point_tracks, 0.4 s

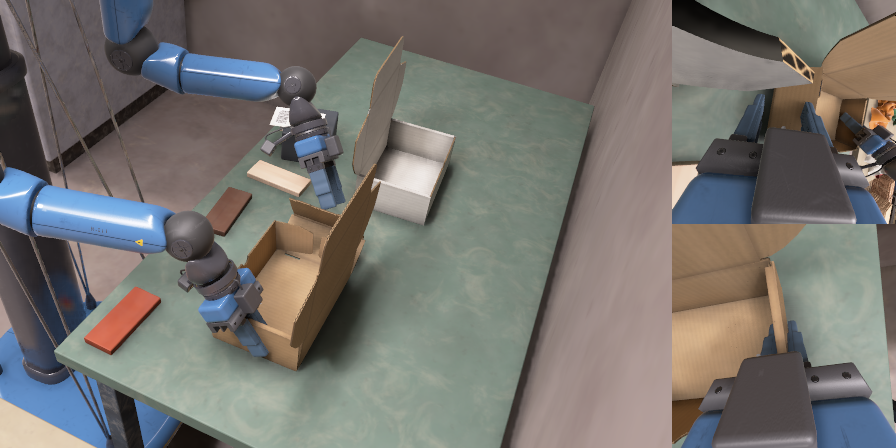R -121 195 1046, 43 79 43, -37 59 -71, 13. L -7 -45 1225, 30 95 7, -27 16 -95, 54. Base. Camera 888, 9 -73 -67
0: (222.7, 287.7, 0.994)
1: (264.9, 335.7, 1.058)
2: (255.5, 350.6, 1.034)
10: (312.1, 138.6, 1.216)
11: (325.9, 201.9, 1.190)
12: (336.7, 197.0, 1.260)
base: (0.000, 0.000, 0.000)

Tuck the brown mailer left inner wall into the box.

0: (221.6, 290.8, 0.999)
1: (264.2, 339.6, 1.059)
2: (257.6, 350.6, 1.041)
10: (302.5, 155.5, 1.173)
11: (317.0, 221.2, 1.145)
12: (328.8, 215.2, 1.217)
